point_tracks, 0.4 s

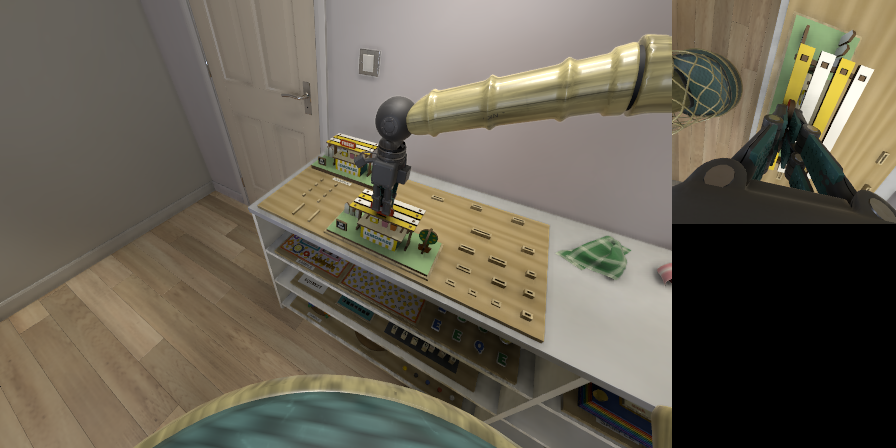R 126 -50 686, 0 72 69, 53 -59 61, 5. Base. Head 9 44. Camera 630, 0 -72 -69
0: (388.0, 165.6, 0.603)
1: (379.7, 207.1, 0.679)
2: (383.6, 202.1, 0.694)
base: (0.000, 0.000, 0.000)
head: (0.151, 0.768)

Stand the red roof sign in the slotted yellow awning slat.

0: (387.9, 169.2, 0.610)
1: (380.1, 209.4, 0.687)
2: (383.2, 205.4, 0.699)
head: (0.153, 0.768)
